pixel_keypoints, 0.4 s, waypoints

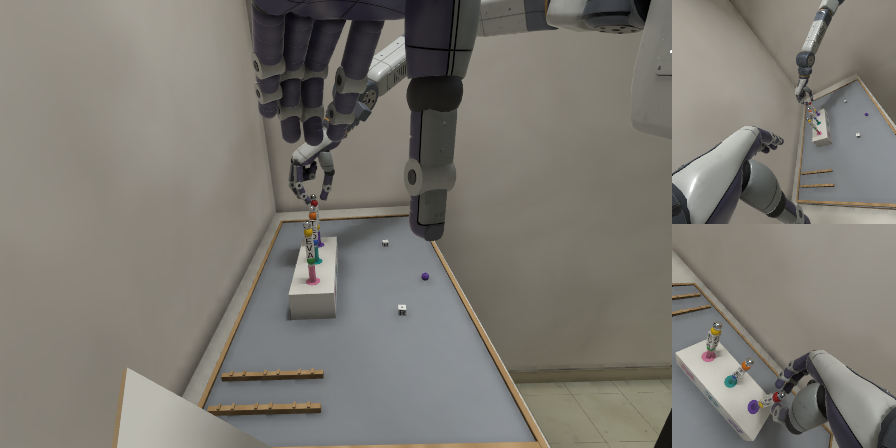R -45 -61 719, 7 92 39, -97 15 -17, 20, tips 15 29 124, 24 64 125, 6 65 126, -10 40 66, -21 38 58. L 19 -37 199, -4 80 60, 41 56 -72, 96, tips 15 12 123, 21 -106 124, 4 -106 125, -13 -107 122, -28 -104 102. Base. Camera 408, -7 -92 -39

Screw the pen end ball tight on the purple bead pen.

R472371502482453507472458497t500507500i500492500m500491500r500500500l500501501 L561077497 B500500500
